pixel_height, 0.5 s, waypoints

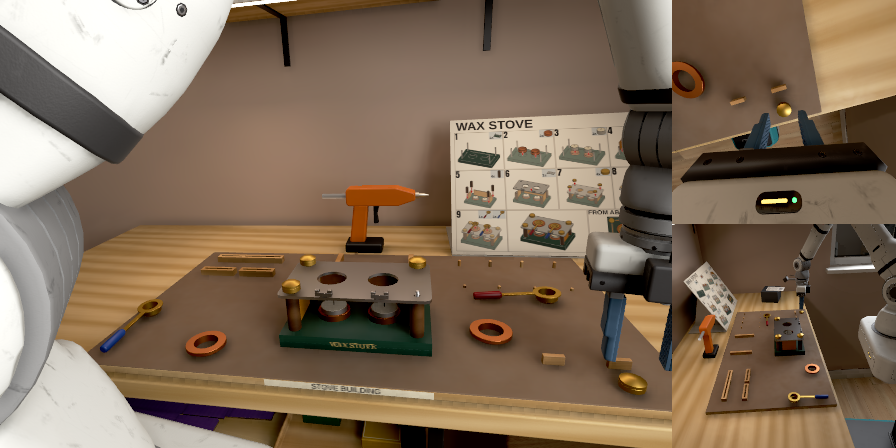R 299 269 358, 0 100 0, 92 0 -39, 40. Base. Camera 329, -2 30 95, 100 6 0

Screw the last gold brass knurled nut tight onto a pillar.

R632377027500500500460 B500500500
